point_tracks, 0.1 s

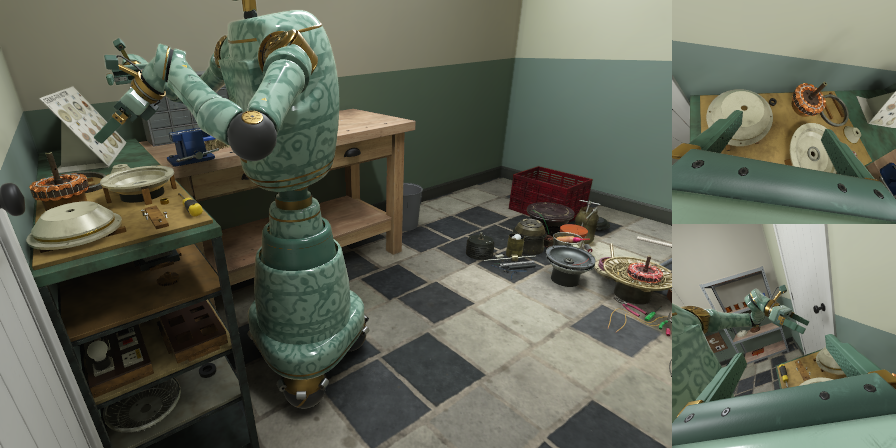R -577 -415 1172, 38 43 -82, -92 24 -31, 110. L -523 -227 955, -78 56 29, -11 -58 81, 110. Base. Camera 1237, -5 -91 -42
0: (133.1, 71.7, 1.270)
1: (156.5, 74.4, 1.192)
2: (107.4, 80.2, 1.152)
10: (142.5, 91.6, 0.920)
11: (118.0, 114.9, 1.007)
12: (99.6, 136.8, 0.902)
base: (0.000, 0.000, 0.000)

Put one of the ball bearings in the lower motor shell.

0: (133.2, 71.6, 1.270)
1: (156.5, 74.3, 1.192)
2: (107.5, 80.1, 1.152)
10: (148.6, 97.5, 0.937)
11: (134.9, 128.0, 1.038)
12: (111.3, 145.3, 0.925)
